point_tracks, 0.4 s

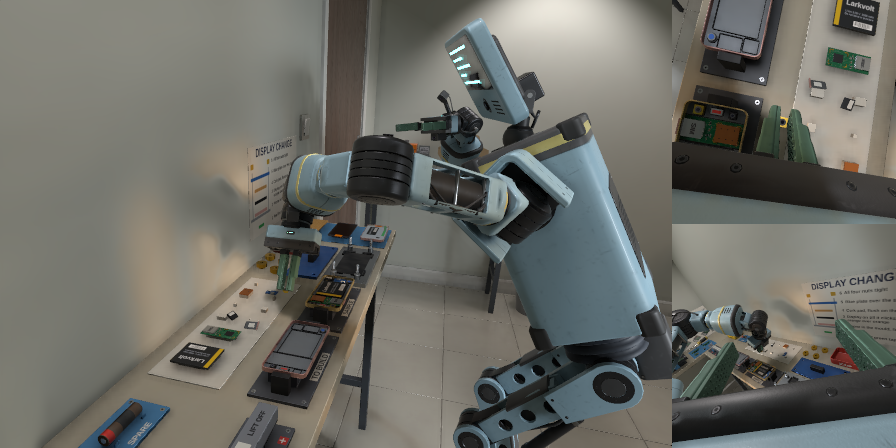R 216 -274 1189, -89 18 -43, -46 -17 87, 110. L -105 127 876, -14 96 -24, -97 -8 24, 10. Base. Camera 459, 4 -95 -30
0: (444.0, 123.3, 1.241)
1: (426.1, 125.7, 1.132)
2: (397.8, 126.9, 1.246)
10: (294.2, 228.4, 0.905)
11: (278.0, 282.9, 0.880)
12: (291.4, 284.6, 0.873)
base: (0.000, 0.000, 0.000)

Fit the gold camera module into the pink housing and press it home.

10: (297.5, 246.1, 0.805)
11: (281.6, 308.7, 0.778)
12: (295.5, 310.2, 0.772)
